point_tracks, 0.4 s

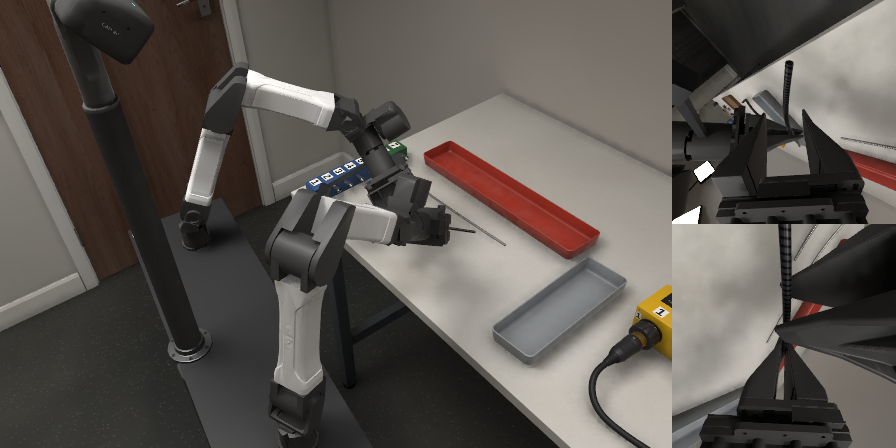R 173 1 1393, 51 1 86, 7 -100 -3, 4. L 109 -6 1392, 48 87 -6, 17 -3 99, 41. Camera 1036, -10 -76 -64
0: (392.5, 223.1, 1.290)
1: (416.8, 229.3, 1.393)
2: (417.6, 217.9, 1.393)
10: (358.9, 170.5, 1.399)
11: (387.8, 219.7, 1.422)
12: (385.2, 220.4, 1.362)

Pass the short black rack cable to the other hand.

0: (411.4, 225.2, 1.274)
1: (433.6, 233.6, 1.378)
2: (433.1, 224.0, 1.380)
10: (344.8, 144.6, 1.402)
11: (374.5, 194.3, 1.442)
12: (369.8, 193.4, 1.348)
